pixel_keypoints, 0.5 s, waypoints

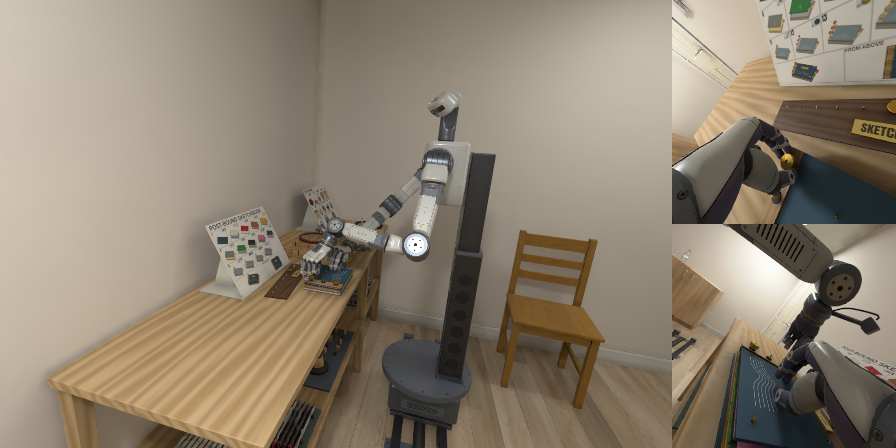R -4 196 1423, -36 85 -39, -33 -51 -80, 8, tips 16 38 122, 24 61 125, 7 61 125, -10 40 66, -21 39 59. L -100 210 1323, -6 97 25, 80 -10 59, 20, tips 14 -28 125, 24 -63 126, 6 -63 126, -10 -40 66, -21 -39 60. Base. Camera 590, 5 -97 -25

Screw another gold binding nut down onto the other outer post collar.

R508534503500574514495566495t498465503i500500500m500500500r500500500l500500500 L474535500476576495471578504t503472489i498515495m500514495r500500497l501500498 B500500500
